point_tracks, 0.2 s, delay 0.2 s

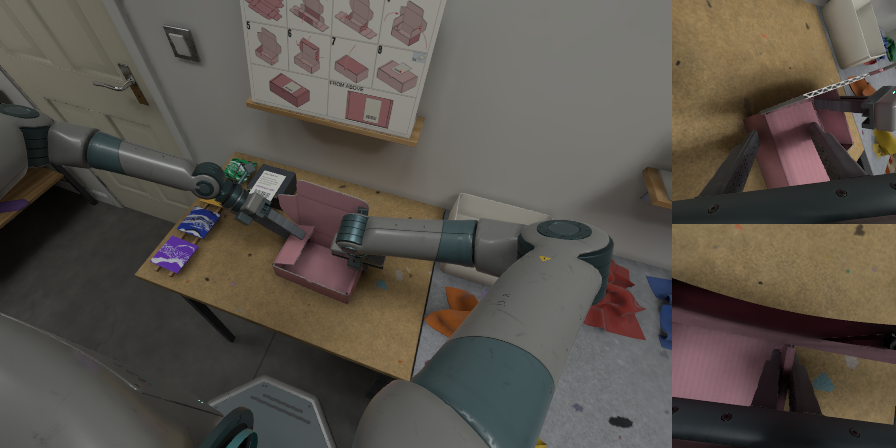R 74 117 864, 13 37 92, 94 25 -23, 12. L -119 29 853, 71 51 49, 58 -3 -81, 74. Base. Camera 791, 1 -58 -82
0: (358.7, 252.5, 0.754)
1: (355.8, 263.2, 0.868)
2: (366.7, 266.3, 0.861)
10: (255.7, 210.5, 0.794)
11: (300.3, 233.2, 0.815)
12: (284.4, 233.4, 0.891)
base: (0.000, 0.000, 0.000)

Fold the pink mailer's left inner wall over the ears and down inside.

0: (357.4, 254.0, 0.762)
1: (356.4, 265.6, 0.874)
2: (365.7, 268.1, 0.867)
10: (268.0, 214.6, 0.772)
11: (306.8, 239.1, 0.832)
12: (285.3, 234.4, 0.884)
